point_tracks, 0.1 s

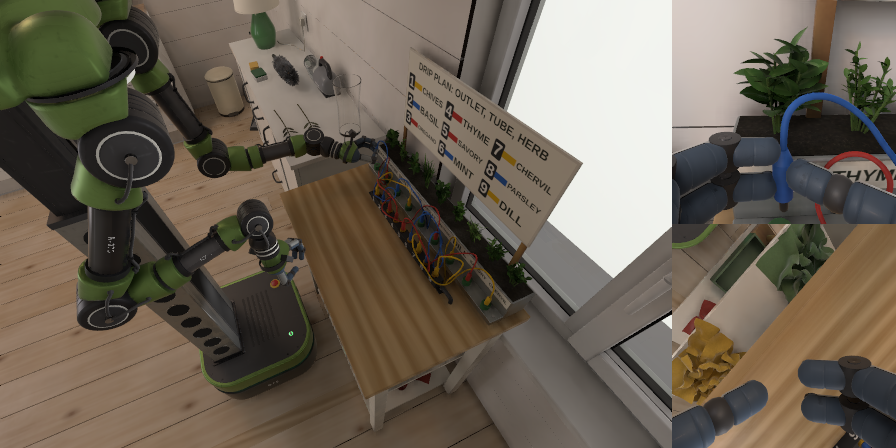R -107 112 922, 41 25 88, 17 -97 19, 18, tips 0 -18 130, 12 17 131, -12 17 131. L 155 -271 1168, 94 -15 30, 31 76 -57, 3, tips 0 10 126, 12 -11 129, -12 -11 130. Base. Camera 1608, -9 -64 -77
0: (273.3, 255.6, 0.816)
1: (296.2, 268.9, 0.918)
2: (298.8, 255.8, 0.925)
3: (0.000, -0.018, 0.130)
4: (0.012, 0.017, 0.131)
5: (-0.012, 0.017, 0.131)
10: (346.9, 151.2, 1.132)
11: (378.9, 150.3, 1.162)
12: (376.5, 146.3, 1.175)
13: (0.000, 0.010, 0.126)
14: (0.012, -0.011, 0.129)
15: (-0.012, -0.011, 0.130)
base: (0.000, 0.000, 0.000)

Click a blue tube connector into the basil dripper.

0: (273.2, 255.7, 0.816)
1: (296.1, 269.0, 0.918)
2: (298.7, 255.8, 0.925)
5: (-0.012, 0.016, 0.131)
10: (347.7, 161.2, 1.161)
11: (378.8, 154.1, 1.181)
12: (376.4, 150.6, 1.192)
13: (0.000, -0.003, 0.117)
14: (0.012, 0.002, 0.122)
15: (-0.012, 0.002, 0.122)
